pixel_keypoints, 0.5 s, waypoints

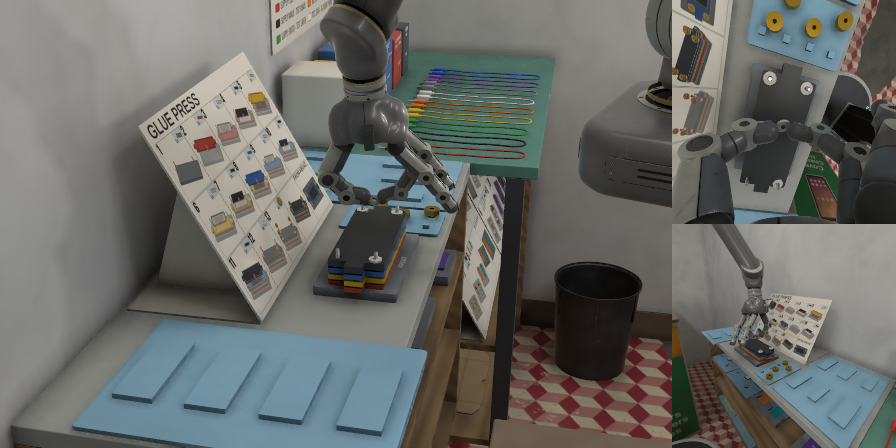R 58 -35 1408, 10 83 55, 99 -8 -6, 9, tips 0 -19 157, 30 109 168, 0 14 160, -30 109 169. Base. Camera 616, -1 -92 -39

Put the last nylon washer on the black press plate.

R501389450497514431512512434t500502499i500493504m500494497r500492504 B500500500
